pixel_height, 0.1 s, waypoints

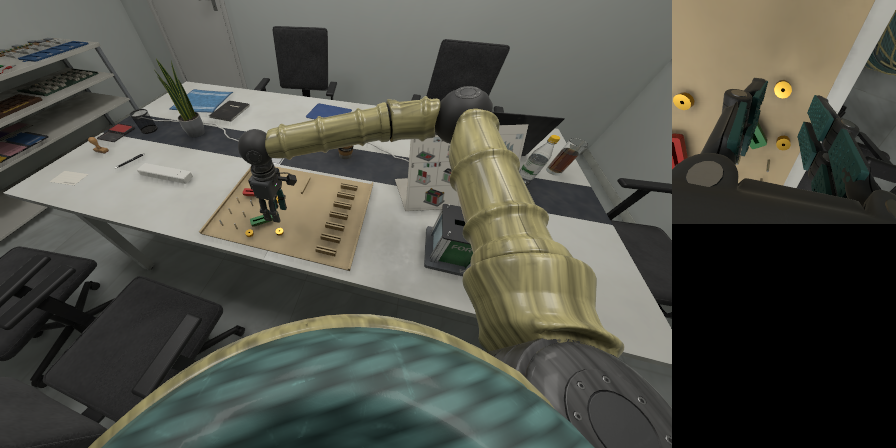R -196 580 525, 1 100 -1, -23 -1 -97, 44. Base. Head -15 51. Camera 709, 0 78 63, 100 0 0

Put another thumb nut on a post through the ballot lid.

R275218087501492501500 B500500500 E500500
